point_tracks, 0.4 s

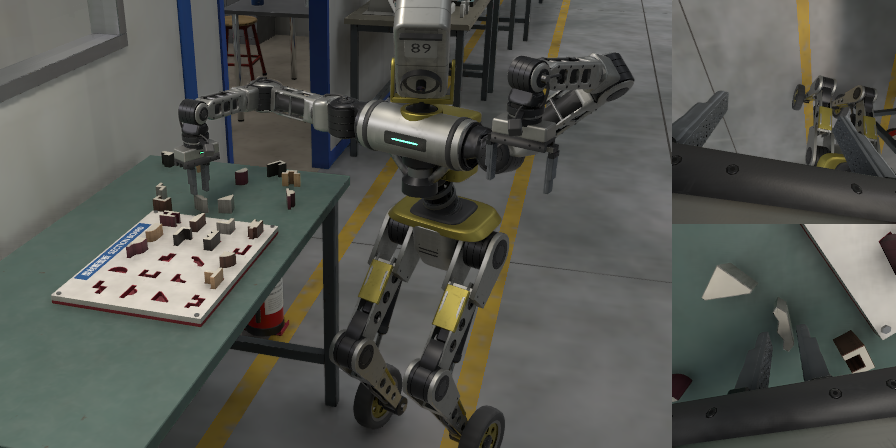R -359 -94 2191, 1 90 43, -71 30 -63, 27. L 356 -86 1620, 1 91 42, -80 -25 55, 110. Base. Camera 907, -1 -91 -42
0: (195.2, 144.1, 2.140)
1: (205.9, 184.8, 2.206)
2: (191.4, 189.7, 2.176)
10: (523.5, 119.6, 1.569)
11: (487.9, 171.4, 1.656)
12: (549.3, 186.2, 1.585)
base: (0.000, 0.000, 0.000)

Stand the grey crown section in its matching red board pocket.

0: (196.1, 154.0, 2.151)
1: (206.7, 194.2, 2.217)
2: (192.3, 199.2, 2.187)
10: (523.4, 119.6, 1.569)
11: (487.9, 171.4, 1.656)
12: (549.2, 186.2, 1.585)
